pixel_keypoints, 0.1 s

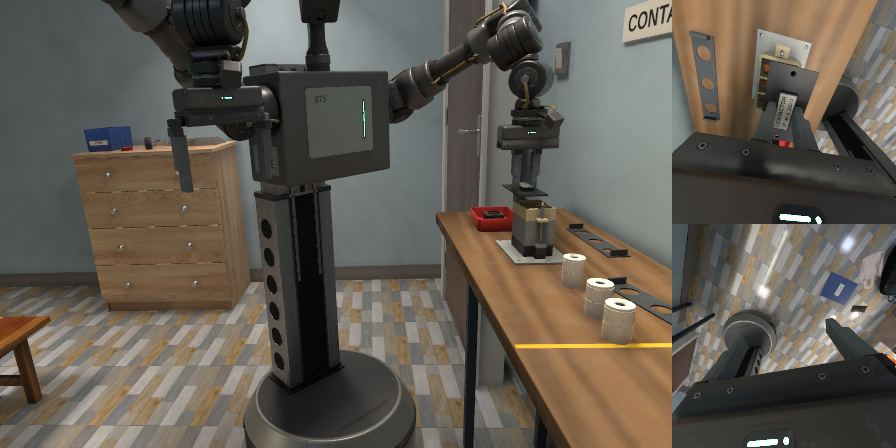R -153 -67 635, 5 96 27, -78 21 -60, 110. L 398 -87 948, 5 96 27, -100 2 9, 23. Base. Camera 1160, -5 -96 -27

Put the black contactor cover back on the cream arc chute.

R382296500 L700353484691441483701440485
